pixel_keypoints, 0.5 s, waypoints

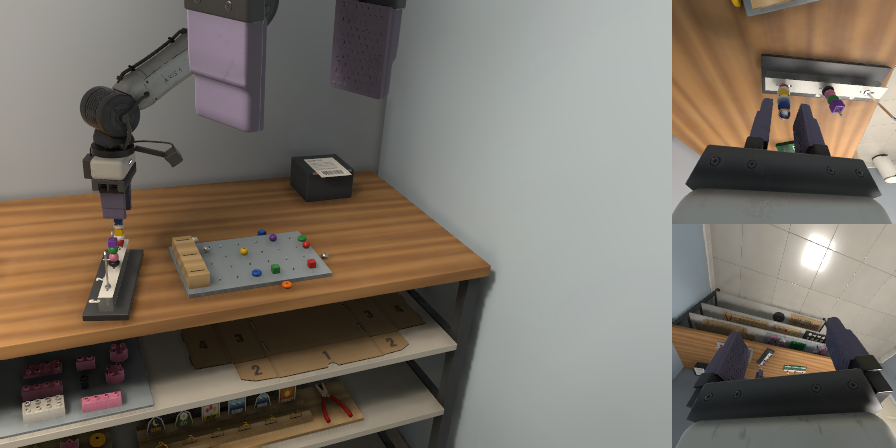R -18 -75 343, -8 90 43, -62 29 -73, 94. L -386 -30 1131, -8 90 43, 6 44 -90, 28. Base. Camera 610, 8 -90 -43

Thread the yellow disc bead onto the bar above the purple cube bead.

R480064500 L284353499289458501288442499 B500500500
